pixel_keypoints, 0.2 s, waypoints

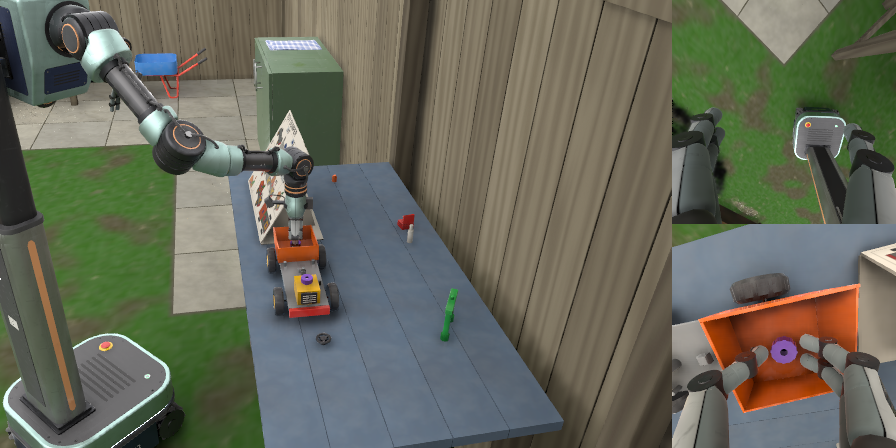R -112 44 1670, -4 86 51, -4 -51 86, 34, tips 0 -26 145, 12 25 146, -12 25 146. L -756 -405 2183, -4 86 51, 79 34 -51, 126, tips 0 75 145, 12 -74 147, -12 -74 147. Base. Camera 1778, 4 -86 -51

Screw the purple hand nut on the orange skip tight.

R459466500464528504455517496t500500500i500499500m500500500 L287283500304339500279325500 B500500500
